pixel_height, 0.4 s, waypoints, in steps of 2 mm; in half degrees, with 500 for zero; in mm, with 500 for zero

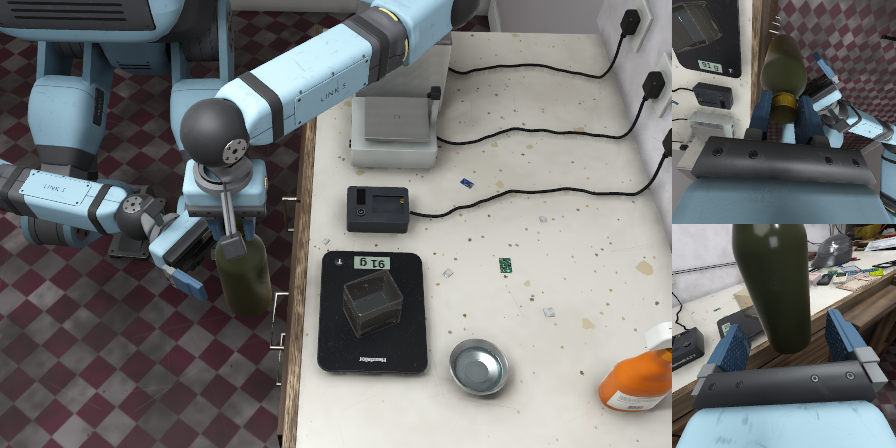R -174 852 540, 82 -5 -57, -57 0 -82, 94. L -133 705 511, 0 100 1, -100 0 -1, 31. Camera 1670, 0 81 59, 100 0 0

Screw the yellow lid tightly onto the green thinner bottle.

R200240426500500500501 L263254489500479500496
